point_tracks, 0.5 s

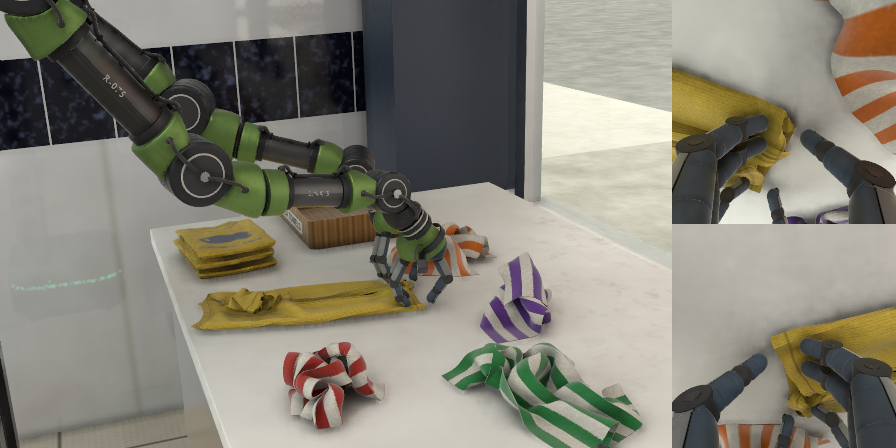R 154 134 1599, 0 86 51, -100 2 -3, 30, tips 0 -24 145, 12 23 147, -12 23 147. L 132 102 1705, 13 99 9, 90 -16 40, 30, tips 0 24 145, 12 -22 146, -12 -23 147. Base. Camera 644, -5 -95 -30
0: (420.5, 240.2, 1.538)
1: (430.9, 294.4, 1.599)
2: (404.1, 295.1, 1.598)
3: (0.000, -0.024, 0.145)
4: (0.012, 0.023, 0.147)
5: (-0.012, 0.023, 0.147)
10: (393.7, 214.6, 1.694)
11: (412.0, 271.8, 1.715)
12: (390.4, 276.2, 1.695)
13: (0.000, 0.024, 0.145)
14: (0.012, -0.022, 0.146)
15: (-0.012, -0.023, 0.147)
base: (0.000, 0.000, 0.000)

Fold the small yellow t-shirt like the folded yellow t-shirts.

0: (420.6, 243.7, 1.541)
1: (431.0, 297.7, 1.602)
2: (404.1, 298.3, 1.601)
4: (0.012, 0.023, 0.146)
5: (-0.012, 0.023, 0.146)
10: (393.6, 215.8, 1.694)
11: (412.2, 273.0, 1.715)
12: (390.2, 277.5, 1.695)
14: (0.012, -0.024, 0.147)
